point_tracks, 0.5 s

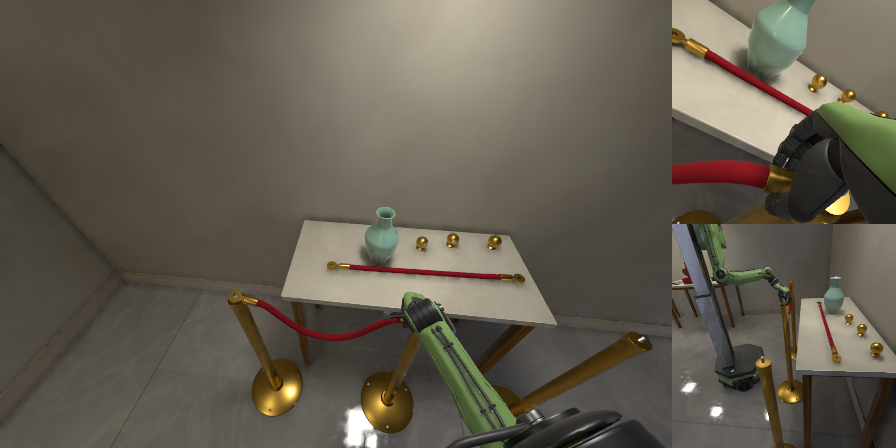R 216 289 794, 1 75 66, 27 -64 72, 27, tips 15 24 124, 24 67 125, 7 66 125, -10 43 55. Base. Camera 1627, 0 -74 -67
0: (412.4, 294.7, 0.715)
1: (404.3, 323.8, 0.777)
2: (405.5, 310.1, 0.811)
3: (0.015, 0.024, 0.124)
4: (0.024, 0.067, 0.125)
5: (0.007, 0.066, 0.125)
6: (-0.010, 0.043, 0.055)
base: (0.000, 0.000, 0.000)

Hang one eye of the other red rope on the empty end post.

0: (412.4, 294.7, 0.714)
1: (404.1, 327.0, 0.769)
2: (405.8, 307.1, 0.818)
3: (0.015, 0.015, 0.124)
4: (0.024, 0.078, 0.125)
5: (0.006, 0.079, 0.125)
6: (-0.010, 0.041, 0.065)
